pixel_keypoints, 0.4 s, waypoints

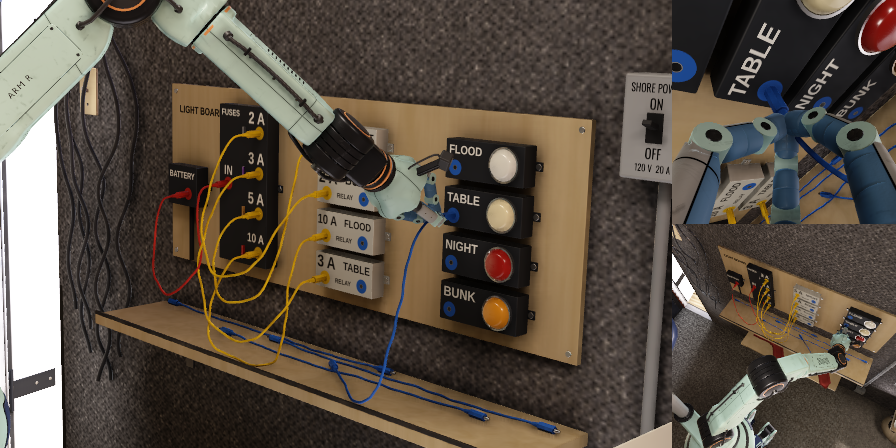R 147 -17 1685, 57 36 73, -33 92 -19, 0, tips 0 -4 144, 7 3 145, -4 5 147. Base. Camera 583, 2 -98 -18

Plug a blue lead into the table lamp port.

R538432488585462490578496488t500489503i508505502m488504500 B500500500
